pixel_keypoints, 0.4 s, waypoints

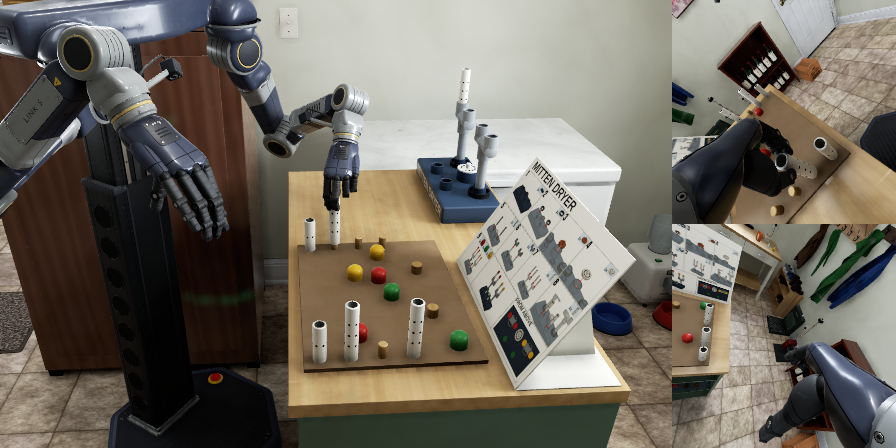R -205 -14 827, -1 88 48, 86 26 -45, 96, tips 15 -12 123, 21 106 124, 4 106 125, -13 107 122, -28 104 102. L -3 -50 1389, -1 88 48, 18 -47 86, 17, tips 15 -30 124, 24 -62 125, 6 -62 125, -10 -40 61, -20 -39 55. Base. Camera 756, 1 -88 -48

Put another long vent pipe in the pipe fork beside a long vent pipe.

R341360500 L498382493499452489497459498t501486496i499507498m500506498r500499496l500500497 B500500500
